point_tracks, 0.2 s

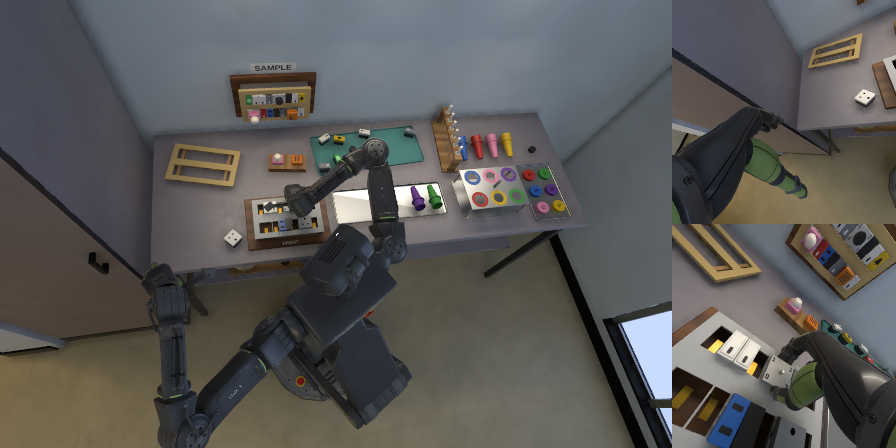R -170 -73 1471, -13 41 90, -18 -90 39, 39, tips 14 19 124, 24 73 125, 7 73 125, -10 43 56, -22 42 51. L -434 167 1058, -11 42 90, 63 73 -26, 96, tips 15 12 123, 21 -106 124, 4 -106 125, -13 -107 122, -28 -104 102. Base. Camera 1377, 11 -42 -90
0: (290.3, 187.5, 1.363)
1: (290.5, 210.5, 1.459)
2: (288.4, 196.5, 1.482)
3: (0.014, 0.019, 0.124)
4: (0.024, 0.073, 0.125)
5: (0.007, 0.073, 0.125)
6: (-0.010, 0.043, 0.056)
7: (-0.022, 0.042, 0.051)
10: (160.7, 271.3, 0.950)
11: (185.0, 302.0, 1.043)
12: (162.5, 268.6, 1.074)
13: (0.015, 0.012, 0.123)
14: (0.021, -0.106, 0.124)
15: (0.004, -0.106, 0.125)
16: (-0.013, -0.107, 0.122)
17: (-0.028, -0.104, 0.102)
base: (0.000, 0.000, 0.000)

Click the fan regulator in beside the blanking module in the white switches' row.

0: (290.4, 189.5, 1.376)
1: (290.7, 210.6, 1.475)
2: (289.1, 200.3, 1.493)
3: (0.020, 0.067, 0.103)
4: (0.021, 0.047, 0.118)
5: (0.005, 0.050, 0.116)
6: (-0.011, 0.043, 0.055)
7: (-0.022, 0.041, 0.051)
10: (160.6, 270.6, 0.951)
11: (184.8, 301.5, 1.044)
12: (162.4, 268.1, 1.074)
